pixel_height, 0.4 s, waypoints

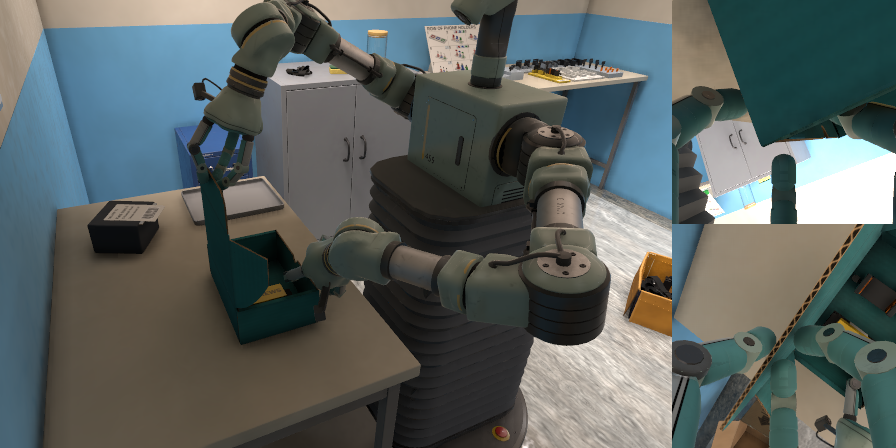R -193 327 713, -37 91 -17, 82 41 40, 15, tips 0 -15 147, 14 8 147, -14 8 147. L -32 539 745, -32 67 67, -90 0 -43, 51, tips 0 34 146, 29 -17 147, -29 -17 147. Base. Camera 602, 1 50 87, 100 -3 0

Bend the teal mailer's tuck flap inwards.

R213176276500500500485t500503500i492495499m508496499 L314271063500500500501t500500500i500500500m500500500 B500500500
